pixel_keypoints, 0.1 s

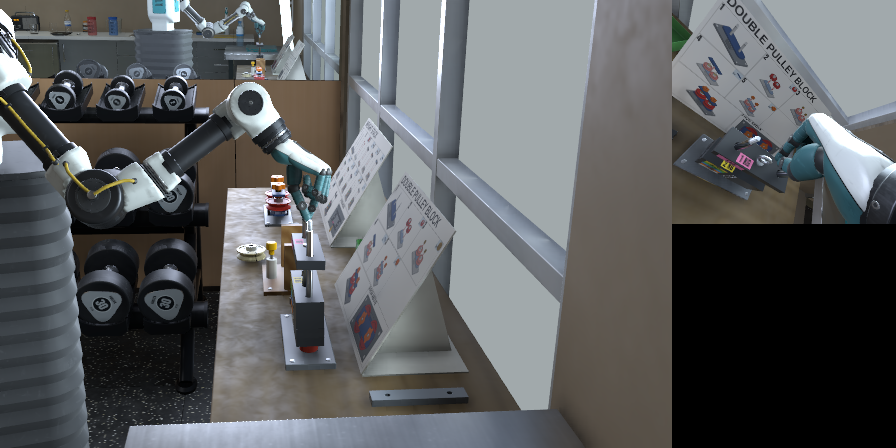R -48 -17 1420, 1 99 13, 99 -2 10, 0, tips 11 42 123, 18 46 124, 7 45 63, -10 43 56, -22 42 51. Base. Camera 661, 2 -95 -30

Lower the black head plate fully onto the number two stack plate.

R473397502467496503478496503t508527487i505475485m500500500r499500500l501499501 B500500500
